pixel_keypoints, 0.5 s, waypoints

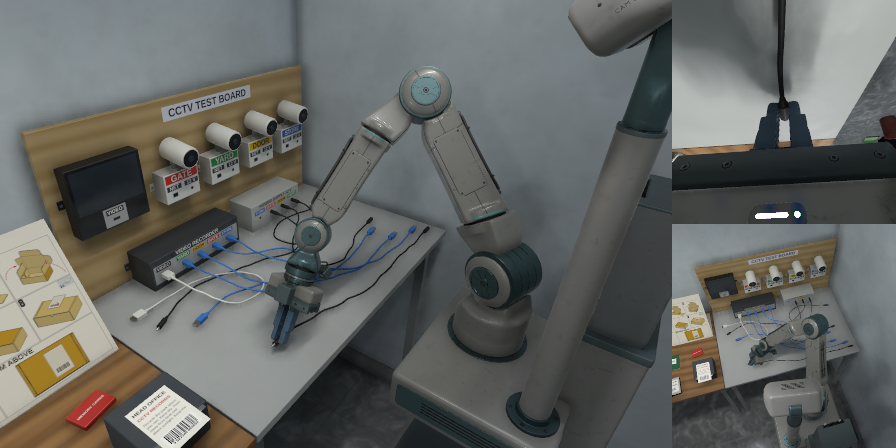R -116 233 943, -31 95 8, 82 31 -47, 10. Base. Camera 717, 3 -86 -51

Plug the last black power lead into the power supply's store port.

R440521552417591556422597559 B500500500
